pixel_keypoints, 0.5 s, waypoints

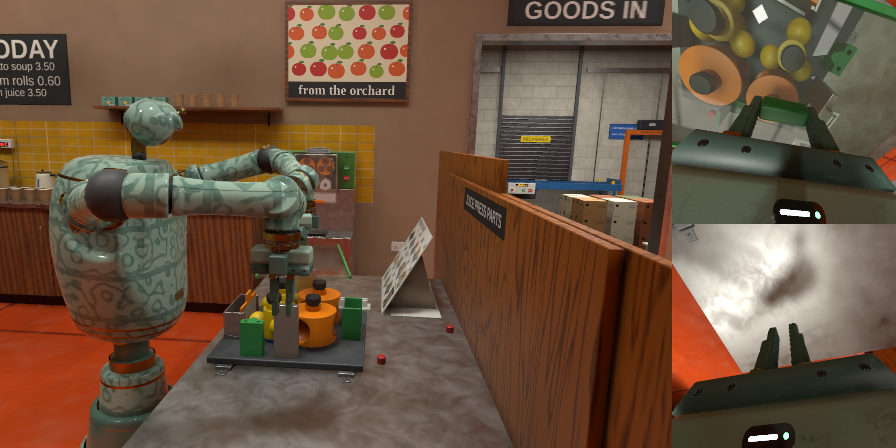R -103 162 927, -2 99 16, 100 3 -9, 16. L -95 85 1395, -1 98 18, -8 -18 98, 60. Base. Camera 1418, 2 -99 -17

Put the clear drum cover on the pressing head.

R446533500437624500455625500 L461496449463556447459566452 B500500500
